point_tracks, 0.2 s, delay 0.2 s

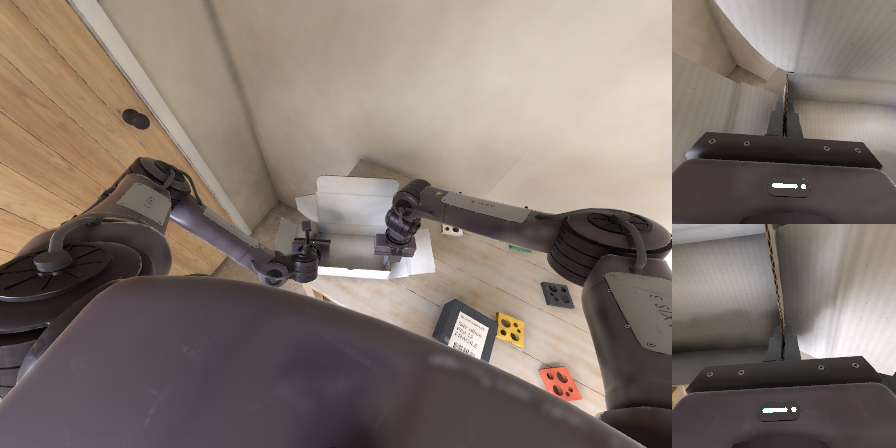R 168 120 723, -1 61 79, 100 7 -5, 2. L -67 44 764, 6 -30 95, 100 7 -4, 3. Base. Camera 1501, 0 -51 -86
0: (395.1, 239.8, 0.628)
1: (383.5, 260.0, 0.723)
2: (390.4, 260.6, 0.722)
10: (309.4, 250.7, 0.650)
11: (318.7, 236.3, 0.764)
12: (312.0, 235.8, 0.765)
base: (0.000, 0.000, 0.000)

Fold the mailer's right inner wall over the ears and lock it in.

0: (394.1, 241.2, 0.640)
1: (380.5, 260.7, 0.736)
2: (392.0, 261.6, 0.734)
10: (310.3, 252.0, 0.666)
11: (319.6, 238.3, 0.780)
12: (312.8, 237.7, 0.781)
